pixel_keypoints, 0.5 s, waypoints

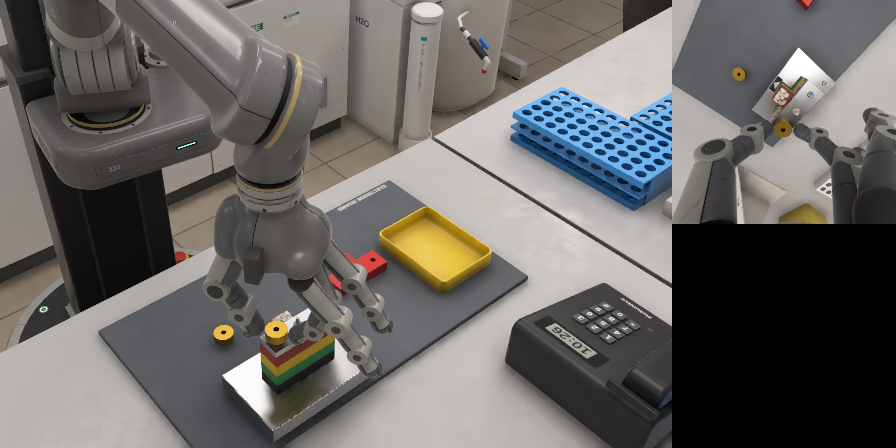R -63 107 859, -2 76 65, 97 17 -17, 27, tips 0 -27 176, 30 108 169, 0 23 177, -30 108 170. Base. Camera 769, 2 -76 -65

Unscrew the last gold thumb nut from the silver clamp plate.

R437521500435622516447673483t500502500i500517487m500500501r500517488 B500500500
